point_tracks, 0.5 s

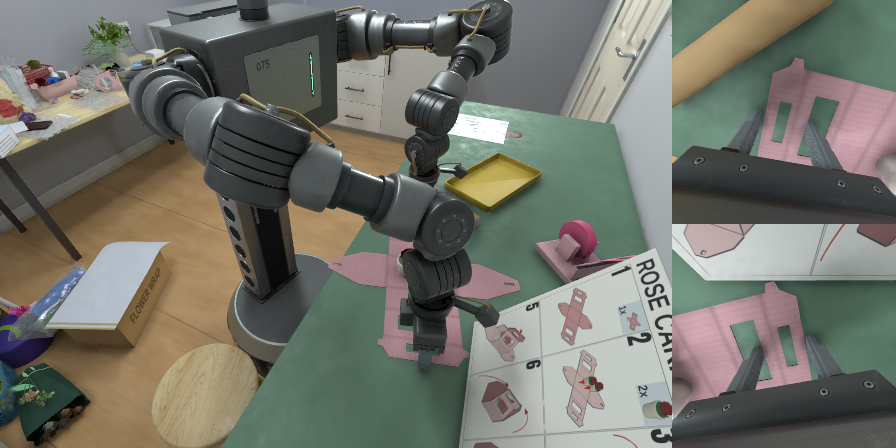R 159 218 609, 9 75 66, -16 66 -73, 60. L 215 -13 863, 9 75 66, -16 66 -73, 60. Base. Camera 585, -2 -74 -67
0: (428.6, 304.0, 0.530)
1: (421.6, 323.3, 0.639)
2: (422.9, 364.1, 0.580)
10: (422.5, 179.2, 0.784)
11: (418.8, 228.4, 0.834)
12: (418.3, 208.2, 0.893)
base: (0.000, 0.000, 0.000)

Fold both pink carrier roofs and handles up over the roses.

0: (428.4, 304.7, 0.533)
1: (421.4, 326.2, 0.638)
2: (422.3, 362.8, 0.585)
10: (422.9, 180.2, 0.785)
11: (419.1, 228.3, 0.838)
12: (418.6, 210.0, 0.890)
base: (0.000, 0.000, 0.001)
